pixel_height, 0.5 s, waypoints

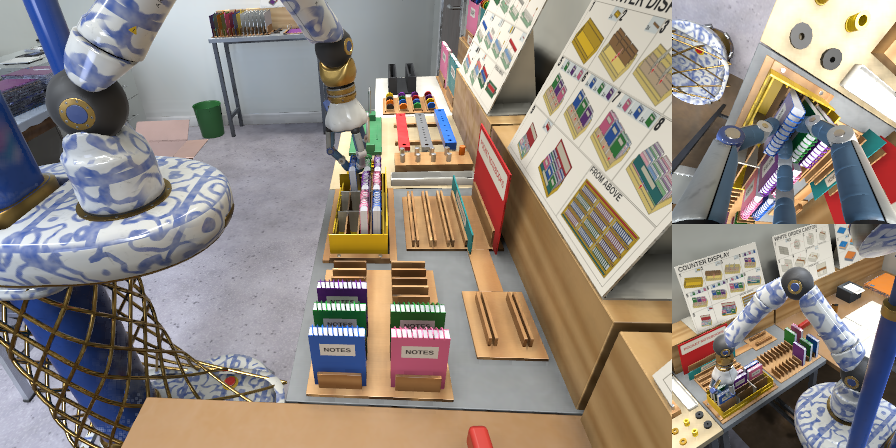R 14 409 867, 11 99 -1, 99 -11 -9, 20, tips 0 -14 147, 16 11 147, -16 11 147. Base. Camera 507, -3 55 83, 100 6 0

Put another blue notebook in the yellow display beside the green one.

R353163096499500500504t500498500i501501500m499501500 B500500500
